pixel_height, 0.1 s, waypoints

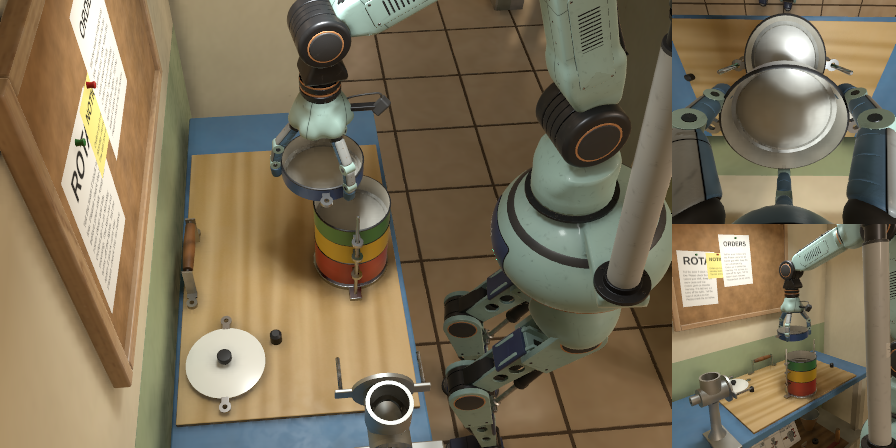R -21 836 828, 1 100 0, -41 0 -91, 125, tips 0 -70 148, 61 35 148, -61 36 148. Base. Camera 1095, 0 76 65, 100 0 0

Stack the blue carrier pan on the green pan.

R324164258500501499485t500514502i478488503m521487502 B500500500
